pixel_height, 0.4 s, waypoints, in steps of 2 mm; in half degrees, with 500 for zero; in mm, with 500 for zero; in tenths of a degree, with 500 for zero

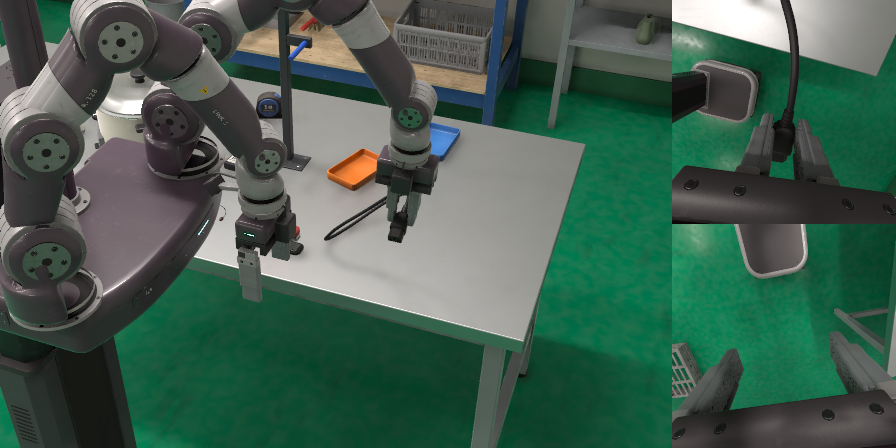R -108 898 1058, 0 100 0, 36 0 93, 94. L 113 929 1248, -4 100 7, 95 6 -30, 25. Base. Camera 2028, 0 61 80, 100 0 0

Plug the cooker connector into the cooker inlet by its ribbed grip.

R266271565 L401213549500500500476 B500500500
